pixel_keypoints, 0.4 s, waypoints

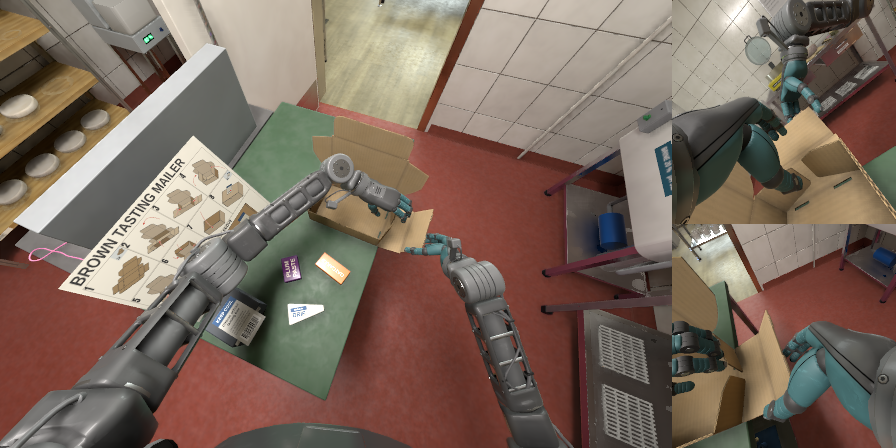R 244 59 667, -61 -5 79, 76 -33 56, 76, tips 15 1 124, 21 92 125, 5 92 125, -13 92 121. L 161 -24 667, 40 40 83, -85 -19 50, 65, tips 15 -7 125, 21 -86 125, 4 -87 125, -13 -87 122. Base. Head 5 66. Camera 1567, 0 -41 -91

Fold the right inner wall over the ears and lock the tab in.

R621537502571537506587520498t500500500i500500500m499500500r500500500 L543458509539484511569492504t500501500i500500500m500500500r500500500 B500500500
